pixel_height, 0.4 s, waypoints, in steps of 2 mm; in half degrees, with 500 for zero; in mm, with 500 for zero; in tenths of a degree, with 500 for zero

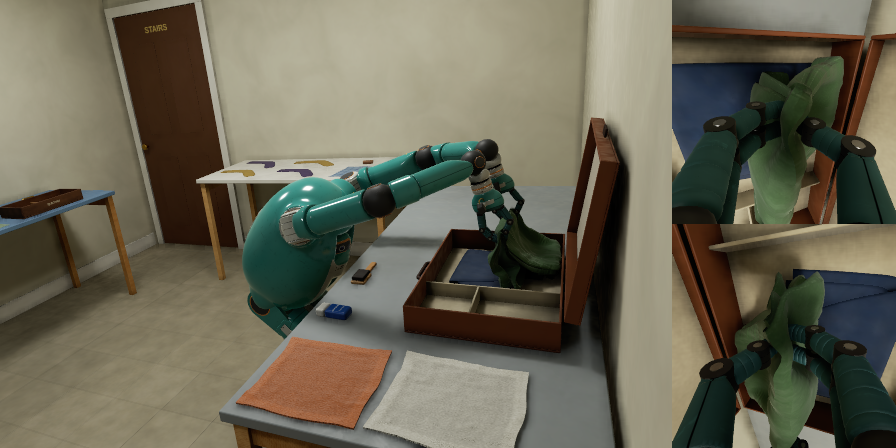R 431 543 1367, 29 95 -13, -85 32 41, 3, tips 0 -10 145, 12 9 146, -12 10 146. L 520 545 1540, 30 95 -12, 84 -32 -43, 2, tips 0 14 144, 12 -6 144, -12 -6 145. Base. Camera 1506, -3 31 95, 99 10 0

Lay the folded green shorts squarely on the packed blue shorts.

R467256446506500513497t500532479i500474486m500475486 L480234445505500513498t500471483i500520489m500522488 B500500500
